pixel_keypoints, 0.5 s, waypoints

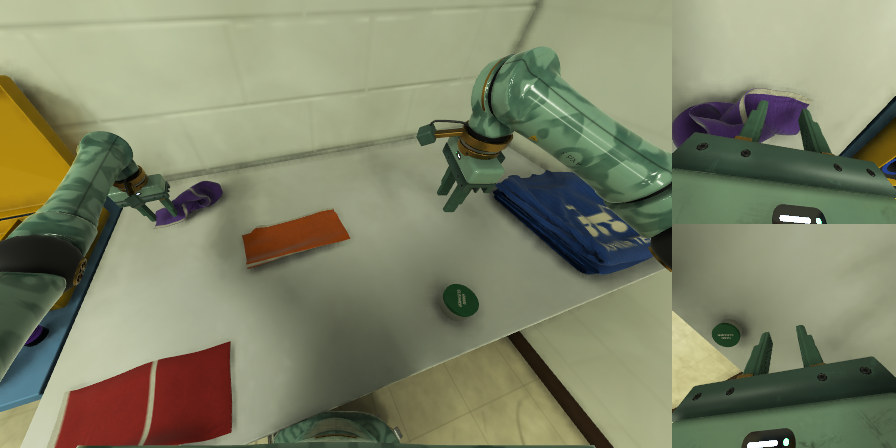R 228 -53 459, 0 58 82, -1 -82 58, 35. L -499 -28 646, -3 59 80, -93 27 -24, 44. Base. Head 0 49. Camera 1301, 0 -66 -75

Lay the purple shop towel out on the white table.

R639385499 L300441512316489512341482510 B500500500 E500500
